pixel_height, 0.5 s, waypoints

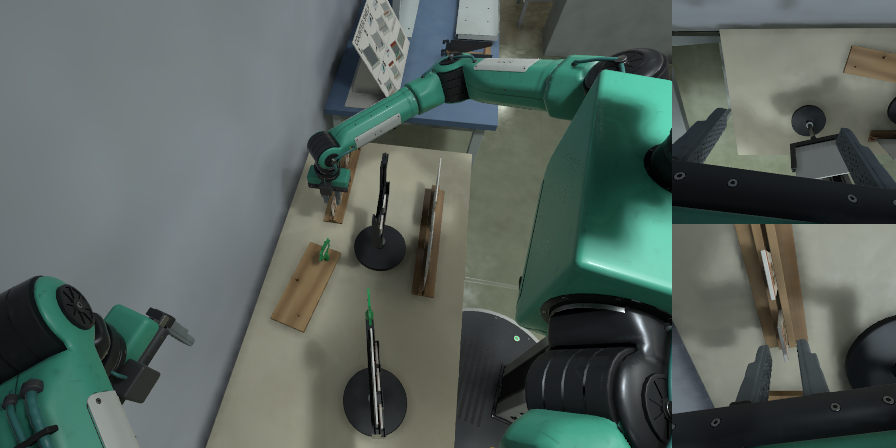R -83 911 661, 0 100 -1, 97 0 -22, 26. L -259 480 84, 0 100 0, 40 0 92, 110. Base. Camera 996, -7 84 53, 100 8 0

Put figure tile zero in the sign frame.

R332202065500500500496 L154383515 B500500500
